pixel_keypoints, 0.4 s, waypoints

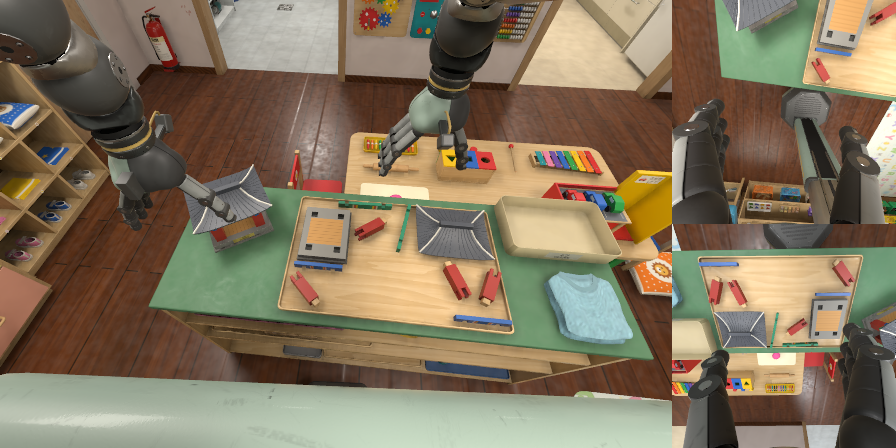R 164 -118 550, 0 57 82, -100 -3 2, 126, tips 0 -75 145, 23 74 147, 0 74 147, -23 74 147. L -255 -18 483, 0 57 82, 100 3 -2, 126, tips 0 76 145, 23 -74 147, 0 -74 147, -23 -74 147. Base. Head 2 55. Camera 832, 0 -56 -83

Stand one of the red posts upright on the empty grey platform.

R603321499623407499546404499 L308403499390485499305481499 B525481629
